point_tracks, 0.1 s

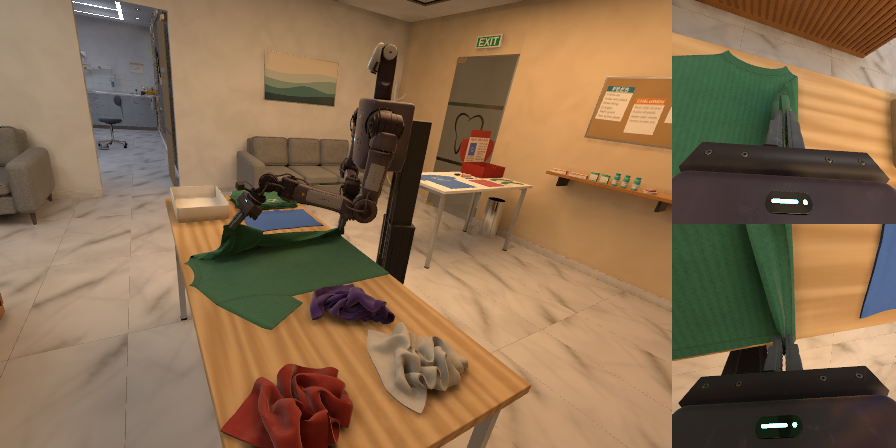R 23 17 1516, -21 83 52, -46 -56 69, 4. L -380 4 1189, -66 74 12, -50 -55 67, 4. Base. Camera 1423, 11 -93 -36
0: (345.7, 204.8, 1.453)
1: (341.1, 228.0, 1.508)
2: (338.7, 225.2, 1.524)
10: (252.5, 199.6, 1.175)
11: (231.1, 222.2, 1.197)
12: (233.0, 225.8, 1.181)
base: (0.000, 0.000, 0.000)

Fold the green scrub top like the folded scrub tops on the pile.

0: (347.4, 207.5, 1.444)
1: (342.1, 230.3, 1.501)
2: (339.6, 227.1, 1.518)
10: (255.9, 208.2, 1.156)
11: (233.3, 230.6, 1.176)
12: (235.9, 234.8, 1.160)
